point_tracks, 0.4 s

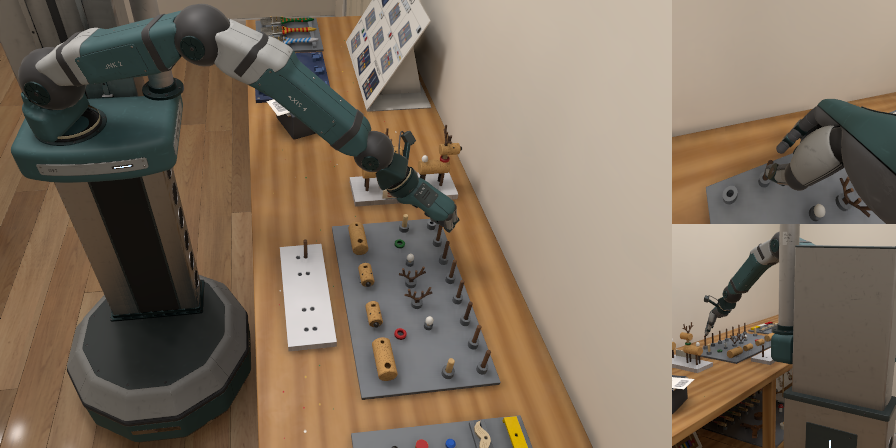R 219 -7 1145, 27 41 87, 75 48 -46, 9, tips 15 29 124, 15 64 125, 6 43 74. Base. Camera 1707, 2 -71 -71
0: (433.4, 193.6, 1.040)
1: (434.2, 216.5, 1.152)
2: (445.9, 223.1, 1.138)
3: (0.015, 0.029, 0.124)
4: (0.015, 0.064, 0.125)
5: (0.006, 0.043, 0.074)
base: (0.000, 0.000, 0.000)

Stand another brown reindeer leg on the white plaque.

0: (433.6, 199.9, 1.056)
1: (434.2, 221.8, 1.167)
2: (445.8, 228.4, 1.154)
